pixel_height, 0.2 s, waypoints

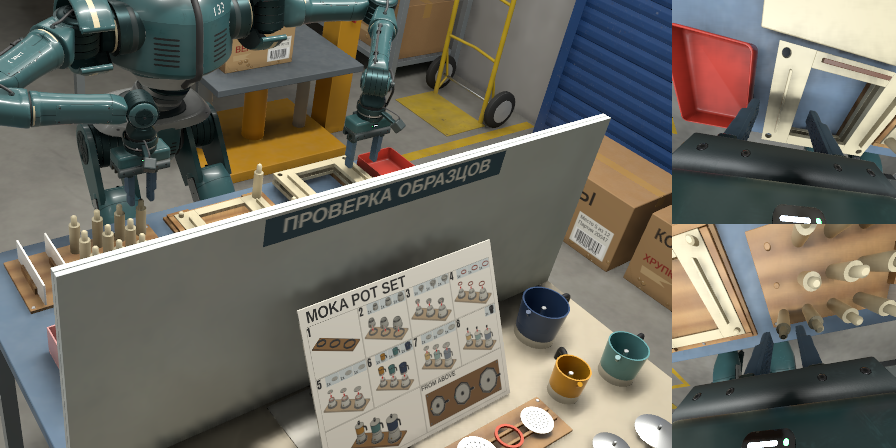R -275 970 1374, 0 100 1, -81 0 -59, 33. L 205 985 1665, 0 100 0, -81 0 -59, 66. Base. Camera 1067, 8 58 81, 99 -14 0

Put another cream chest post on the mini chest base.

R140214049499499499500 L360159080500501500500 B500500500
